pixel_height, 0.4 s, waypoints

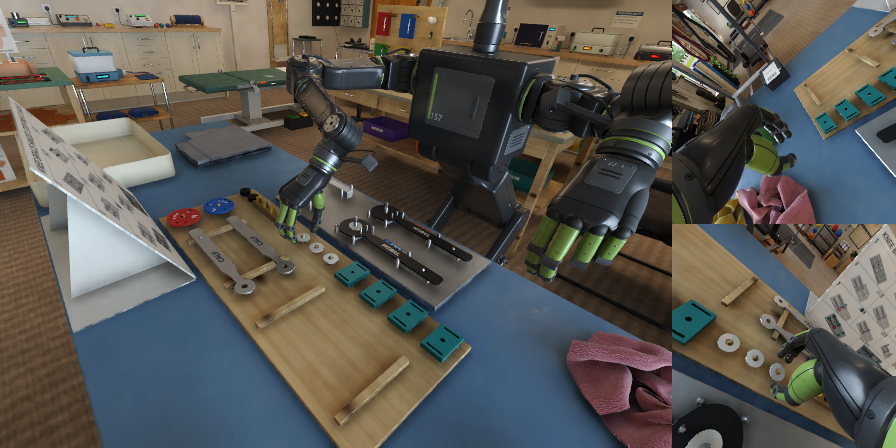R -53 406 587, -3 100 -2, -75 -4 -66, 41, tips 15 19 124, 24 75 126, 6 74 125, -10 40 66, -21 39 59. L 280 259 328, 1 100 -1, 75 0 66, 24, tips 15 -27 125, 24 -67 125, 6 -67 125, -10 -40 66, -21 -39 60. Base. Camera 440, 2 55 84, 100 -4 0

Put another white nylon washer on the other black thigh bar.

R302234025500500500499t500500500i500500500m500499500r500500500l500500500 L548261181500500500501t500501500i500500499m500500500r500501500l501500500 B500500500
